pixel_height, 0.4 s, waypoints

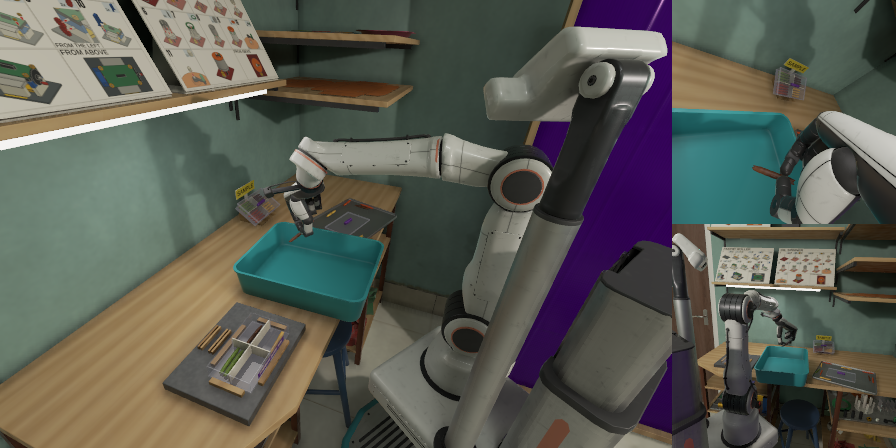R -75 492 810, 16 99 1, -41 5 91, 0, tips 24 54 154, 26 78 156, 9 64 89, -14 60 80, -31 59 72. Base. Camera 652, 2 49 87, 100 -4 0

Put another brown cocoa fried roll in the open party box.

R282253163506458487500t501506497i501495497m500500500r499500500l501500500 B500500500
